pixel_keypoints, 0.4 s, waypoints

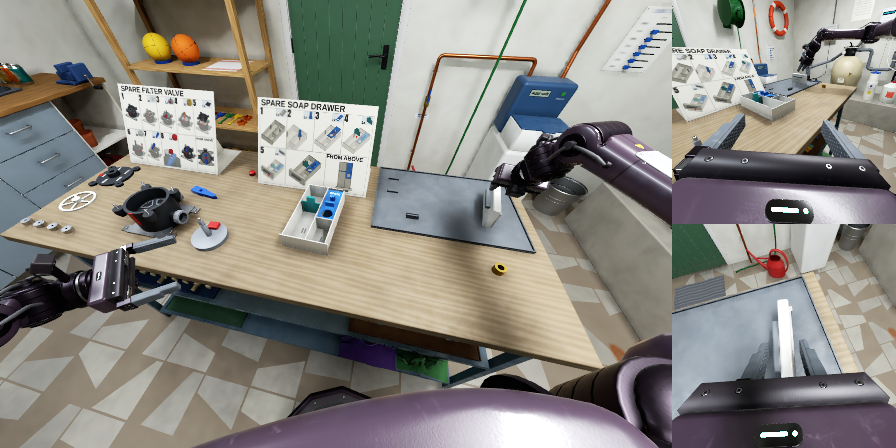R 504 -106 675, 26 12 96, 91 31 -29, 44. L -351 82 475, 89 -29 36, 44 73 -52, 110. Base. Camera 544, 0 -67 -74

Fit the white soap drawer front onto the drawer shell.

R678437562648450551671457553 L264588500 B500500500
